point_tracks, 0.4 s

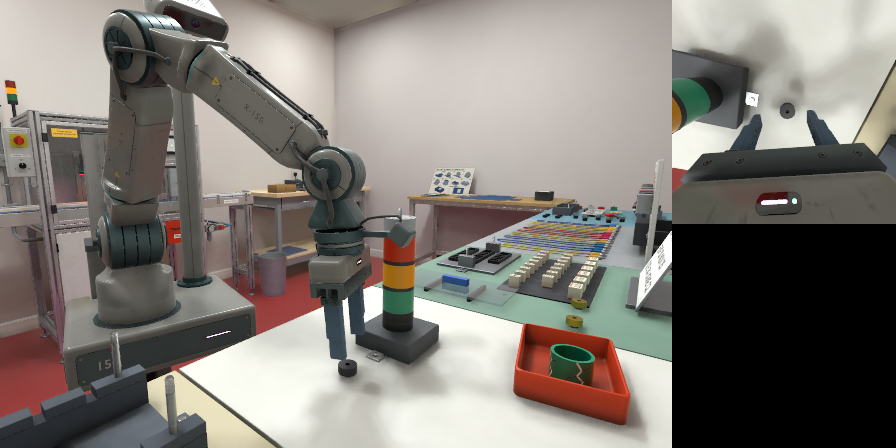R 17 156 500, 8 99 12, -38 15 -91, 65. Camera 286, -1 -99 -16
0: (340.2, 250.8, 0.485)
1: (357.4, 323.6, 0.538)
2: (335.6, 350.1, 0.461)

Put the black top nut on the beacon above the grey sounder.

0: (346.6, 255.8, 0.477)
1: (358.2, 328.5, 0.533)
2: (333.3, 355.5, 0.458)
